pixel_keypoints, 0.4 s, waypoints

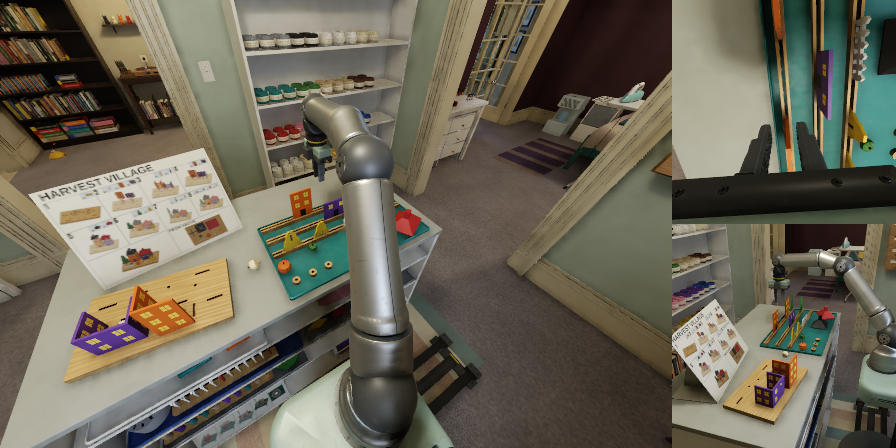R -61 -173 801, 0 73 69, 51 59 -62, 26. Base. Head -29 44. Camera 600, 0 -72 -69

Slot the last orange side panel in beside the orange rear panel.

R480378502479422501485431501 B502405501
